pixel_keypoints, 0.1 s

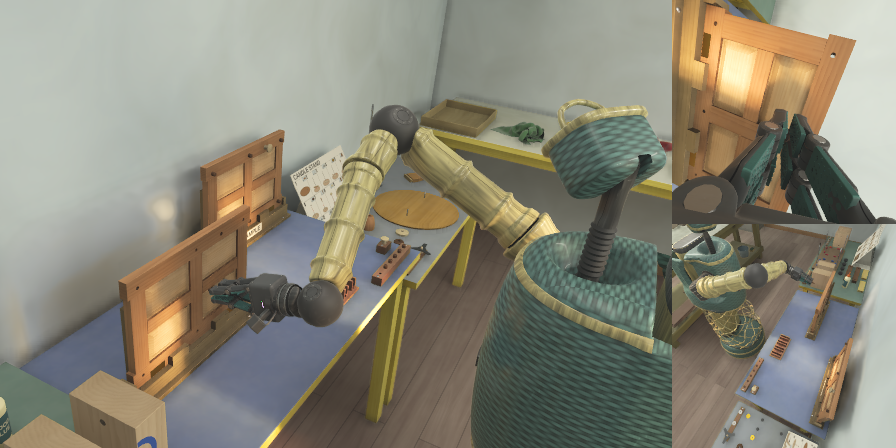R -231 139 1237, -88 -4 48, -15 -93 -35, 6. Base. Camera 995, 8 -88 -46

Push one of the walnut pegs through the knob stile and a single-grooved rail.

R415624474366613471366600471 B500500500
